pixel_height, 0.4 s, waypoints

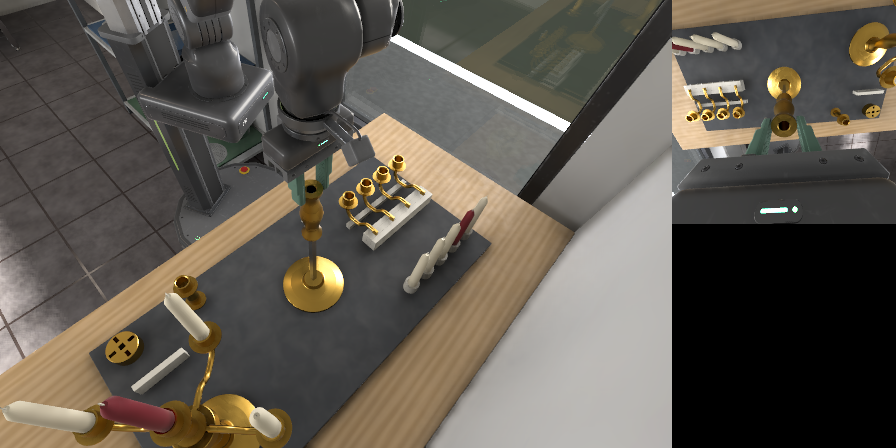R -21 397 333, -1 100 1, -72 0 -69, 36. Camera 742, 3 83 56, 100 -4 0

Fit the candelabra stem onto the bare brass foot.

R311231225500500500490
